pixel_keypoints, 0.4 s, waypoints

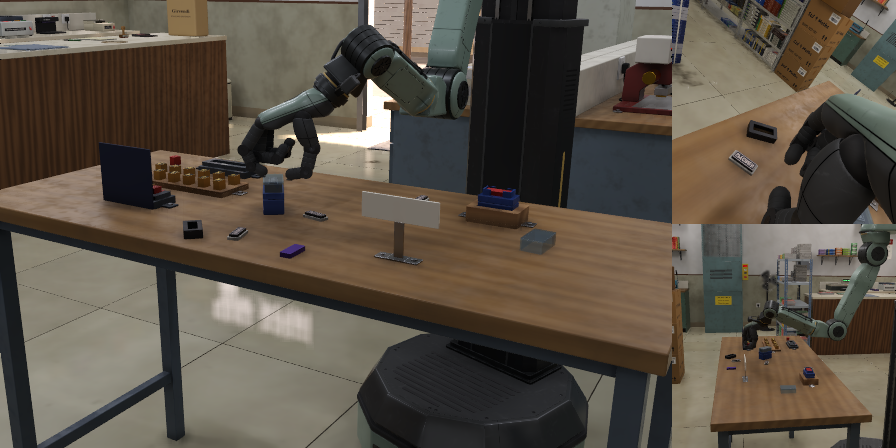R -101 -76 1310, -13 98 17, -98 -15 10, 16, tips 22 32 129, 23 81 131, 8 53 89, -13 48 79. Base. Camera 403, 1 -96 -29

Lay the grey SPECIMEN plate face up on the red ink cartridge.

R405375488414480499397477502t500500500i500500500m500500500r500500500 B500500500
